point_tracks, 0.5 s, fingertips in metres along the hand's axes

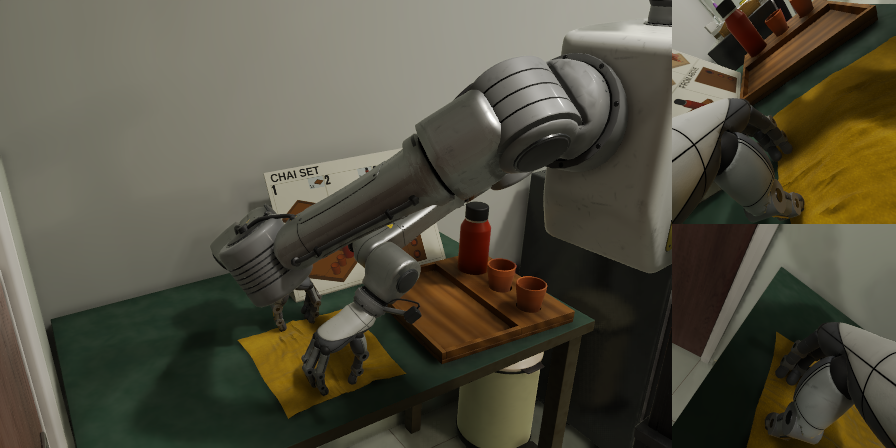R 4 290 1087, -3 92 38, -92 12 -36, 43, tips 14 21 134, 25 80 136, 6 81 135, -11 82 131. L -83 208 1277, 7 90 43, -85 27 -44, 48, tips 13 -17 134, 25 -80 135, 7 -80 135, -11 -82 131. Base. Camera 722, -2 -91 -40
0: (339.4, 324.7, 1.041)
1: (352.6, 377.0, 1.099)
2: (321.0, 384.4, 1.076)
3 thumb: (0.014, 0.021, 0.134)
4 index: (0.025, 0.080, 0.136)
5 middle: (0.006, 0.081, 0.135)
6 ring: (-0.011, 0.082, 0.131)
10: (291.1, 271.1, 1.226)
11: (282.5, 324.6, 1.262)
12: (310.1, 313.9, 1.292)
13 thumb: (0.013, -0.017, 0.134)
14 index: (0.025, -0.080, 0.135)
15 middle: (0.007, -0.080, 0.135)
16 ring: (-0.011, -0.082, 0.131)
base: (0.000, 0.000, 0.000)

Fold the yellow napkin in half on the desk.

0: (335.7, 326.6, 1.039)
1: (348.1, 379.2, 1.096)
2: (317.9, 386.1, 1.074)
3 thumb: (0.014, 0.024, 0.134)
5 middle: (0.006, 0.081, 0.136)
10: (295.1, 270.9, 1.231)
11: (291.3, 322.5, 1.273)
12: (310.4, 314.9, 1.293)
13 thumb: (0.015, -0.028, 0.134)
15 middle: (0.007, -0.081, 0.135)
16 ring: (-0.011, -0.081, 0.131)
